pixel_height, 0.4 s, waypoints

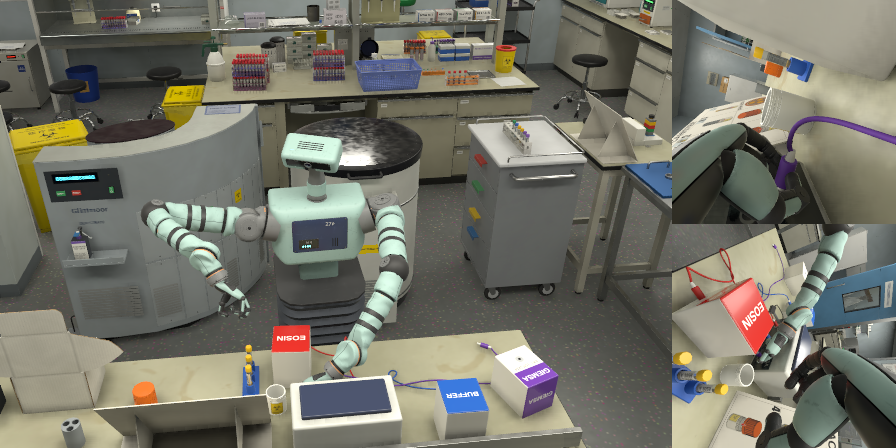R -315 1175 1474, -9 88 -47, 98 0 -20, 19, tips 14 17 90, 14 62 92, 5 36 62. L -93 1388 1334, -17 88 -44, 98 21 5, 2, tips 20 -29 89, 15 -50 92, 5 -38 52. Base. Camera 1427, -1 50 87, 100 1 0

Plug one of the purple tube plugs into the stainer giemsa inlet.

R233319251500500500500t500500500i500500500m500500500 L310409039498505500498t498480488i505521485m500500500 B500500500
